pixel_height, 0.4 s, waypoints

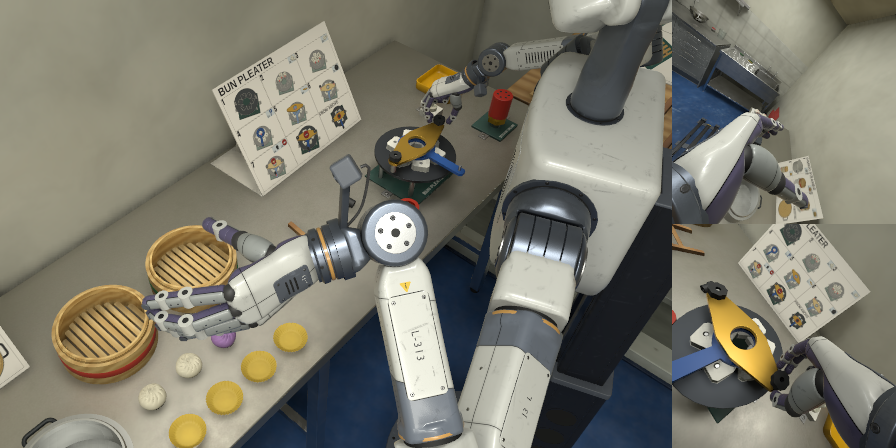R 321 1085 1378, 1 100 0, -96 1 28, 34, tips 15 23 124, 24 72 126, 6 71 125, -10 41 61, -22 40 55. L -137 554 440, -90 22 37, 37 -4 93, 96, tips 15 12 123, 21 -106 124, 4 -106 125, -13 -107 122, -28 -104 102. Base. Camera 1220, 3 74 67, 100 -4 0

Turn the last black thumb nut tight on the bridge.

R439117136500429501501t500500500i499500499m500500500r500498504l501498503 L185263667 B500500500
